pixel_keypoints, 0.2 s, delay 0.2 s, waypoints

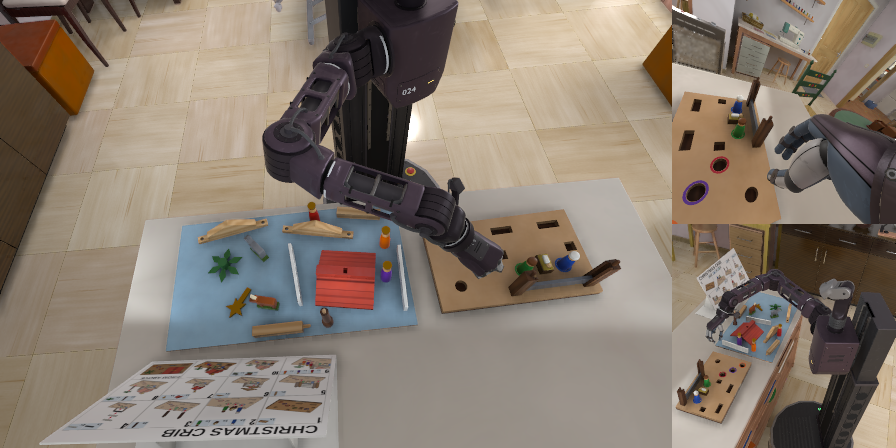R 279 66 717, 23 30 93, 83 44 -35, 20, tips 13 23 105, 20 55 105, 6 56 105, -8 34 55, -18 32 50. Base. Camera 1597, -7 -48 -87

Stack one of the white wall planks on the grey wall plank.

R614532502593547503617554509t499499500i500501500m500500500r500500500l500500499 B500501500
